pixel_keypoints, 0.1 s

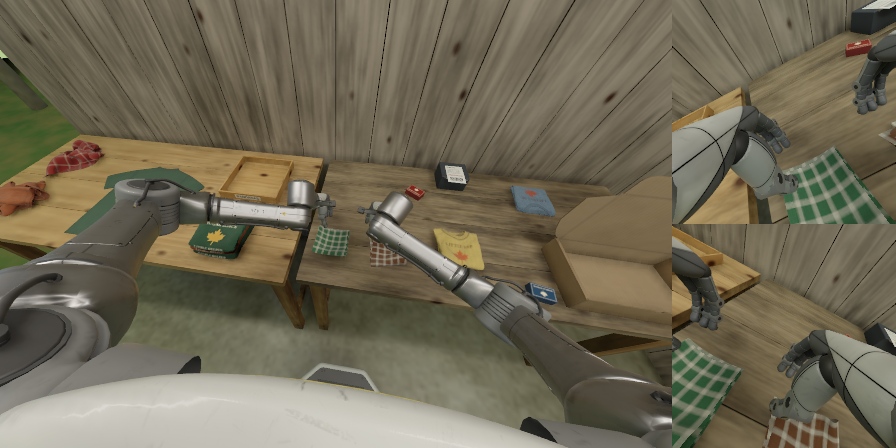R 124 9 838, -20 65 73, 16 -71 68, 42, tips 14 22 134, 25 80 136, 7 80 136, -11 81 132. L -34 -19 857, 17 70 69, -15 71 -69, 42, tips 14 -22 134, 25 -80 135, 7 -80 135, -11 -81 132. Base. Head 9 52. Camera 732, 0 -62 -79

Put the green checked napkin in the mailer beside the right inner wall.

R550477479539522479539499488t500497500i500503500m500503500r500503500 L486461484490509485494487494t500503500i500498500m500499500r500498500 B500500500
